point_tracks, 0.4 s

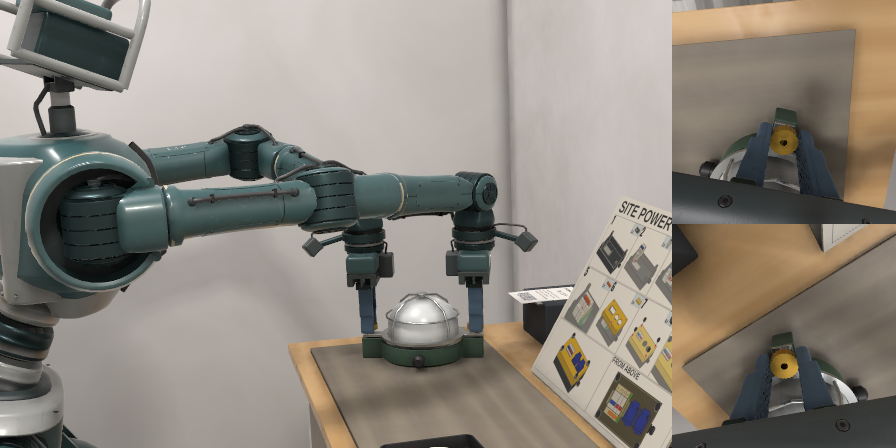R 223 155 1757, 5 98 18, -16 19 -97, 25. L 53 160 1785, 6 98 18, 15 -18 97, 25. Base. Camera 545, -5 -98 -18
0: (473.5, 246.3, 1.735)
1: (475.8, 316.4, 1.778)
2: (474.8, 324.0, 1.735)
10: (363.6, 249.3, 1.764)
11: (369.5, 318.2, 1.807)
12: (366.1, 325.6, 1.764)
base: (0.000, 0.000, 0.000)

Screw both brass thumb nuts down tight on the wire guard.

0: (473.5, 246.3, 1.735)
1: (480.3, 317.4, 1.771)
2: (470.3, 322.8, 1.743)
10: (363.5, 249.5, 1.763)
11: (373.5, 319.3, 1.798)
12: (362.4, 324.9, 1.770)
